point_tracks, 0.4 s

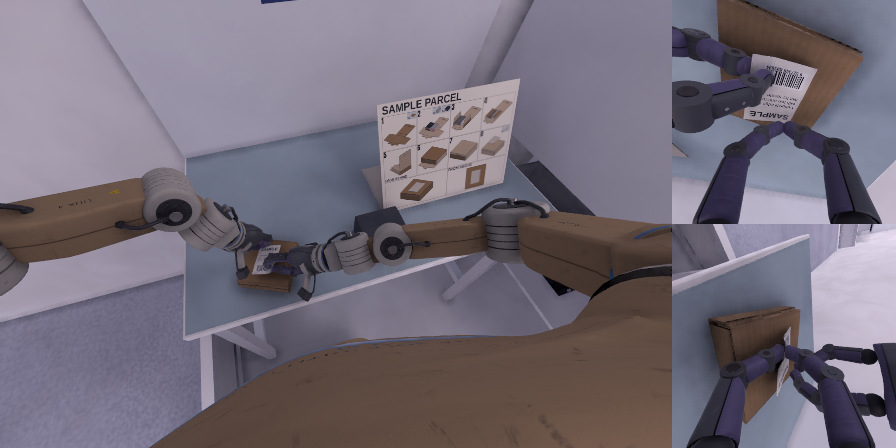R -156 104 626, -82 20 53, -55 -52 -65, 0, tips 0 -6 145, 0 6 146. L -193 55 653, 8 23 97, -96 28 1, 0, tips 0 7 145, 0 -7 147. Base. Head -18 57. Camera 643, 0 -54 -84
0: (308.7, 259.5, 0.562)
1: (273.6, 267.6, 0.633)
2: (267.7, 264.2, 0.620)
3: (0.000, -0.006, 0.145)
4: (0.000, 0.006, 0.146)
10: (237.3, 236.3, 0.536)
11: (254.7, 246.0, 0.653)
12: (262.3, 243.8, 0.652)
13: (0.000, 0.007, 0.145)
14: (0.000, -0.007, 0.147)
base: (0.000, 0.000, 0.000)
head: (-0.313, 0.996)

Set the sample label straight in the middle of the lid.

0: (308.7, 259.5, 0.562)
1: (273.6, 267.6, 0.632)
2: (267.7, 264.2, 0.619)
3: (0.000, 0.003, 0.141)
4: (0.000, -0.009, 0.139)
10: (238.8, 241.8, 0.542)
11: (255.8, 250.4, 0.658)
12: (263.3, 248.2, 0.658)
13: (0.000, 0.005, 0.144)
14: (0.000, -0.002, 0.145)
head: (-0.310, 0.995)
